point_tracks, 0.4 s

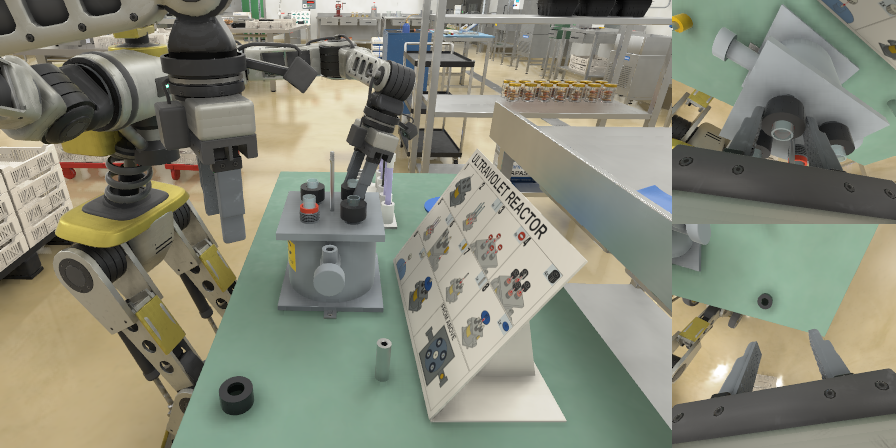R -113 -9 439, -1 89 46, 47 40 -78, 58. L 37 -74 860, -33 88 33, 32 43 -84, 47. Base. Camera 523, 1 -89 -45
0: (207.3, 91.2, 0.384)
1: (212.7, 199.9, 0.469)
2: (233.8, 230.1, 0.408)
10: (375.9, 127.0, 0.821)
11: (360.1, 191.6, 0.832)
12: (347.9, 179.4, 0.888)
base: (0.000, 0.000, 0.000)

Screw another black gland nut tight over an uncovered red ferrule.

0: (207.7, 91.4, 0.384)
1: (213.0, 200.0, 0.469)
2: (234.1, 230.3, 0.408)
10: (374.2, 133.0, 0.786)
11: (345.8, 191.0, 0.837)
12: (361.5, 182.1, 0.878)
